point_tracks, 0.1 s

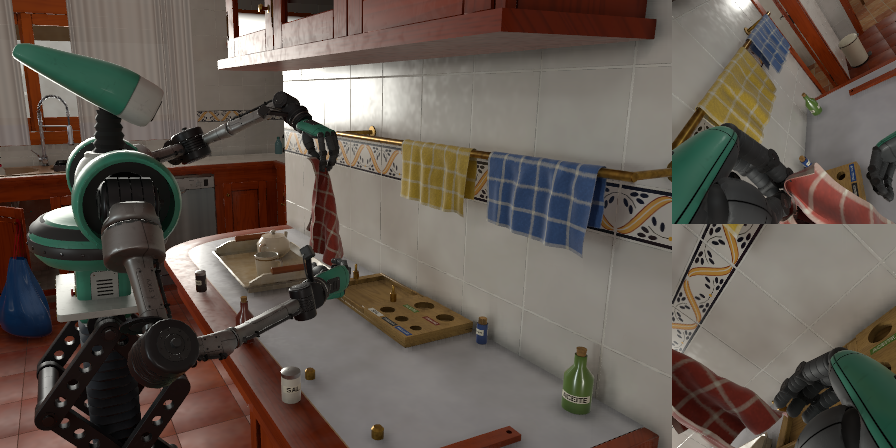R -28 101 1387, -30 -21 93, 96 -7 29, 36, tips 15 21 125, 21 72 125, 4 72 125, -12 74 122, -27 75 110. L -38 -150 1463, 19 98 4, -69 10 72, 0, tips 12 -53 119, 23 -57 126, 3 -58 126, -13 -50 122, -28 -52 109. Base. Camera 591, -1 -97 -23
0: (338.4, 278.5, 1.275)
1: (312.7, 264.9, 1.379)
2: (334.6, 262.7, 1.395)
3: (0.015, 0.021, 0.125)
4: (0.021, 0.072, 0.125)
5: (0.004, 0.072, 0.125)
6: (-0.012, 0.074, 0.122)
7: (-0.027, 0.075, 0.110)
10: (311.8, 120.2, 1.459)
11: (318.1, 166.3, 1.471)
12: (323.2, 164.9, 1.456)
13: (0.012, -0.053, 0.119)
14: (0.023, -0.057, 0.126)
15: (0.003, -0.058, 0.126)
16: (-0.013, -0.050, 0.122)
17: (-0.028, -0.052, 0.109)
base: (0.000, 0.000, 0.000)

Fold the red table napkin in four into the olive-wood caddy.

0: (321.2, 275.3, 1.279)
1: (304.6, 260.7, 1.391)
2: (325.4, 259.5, 1.399)
3: (0.015, 0.023, 0.124)
4: (0.021, 0.070, 0.125)
5: (0.004, 0.071, 0.126)
6: (-0.012, 0.072, 0.122)
7: (-0.028, 0.074, 0.110)
10: (311.6, 120.1, 1.458)
11: (318.0, 166.2, 1.470)
12: (323.1, 164.8, 1.456)
13: (0.019, -0.076, 0.105)
14: (0.019, -0.033, 0.115)
15: (0.005, -0.045, 0.120)
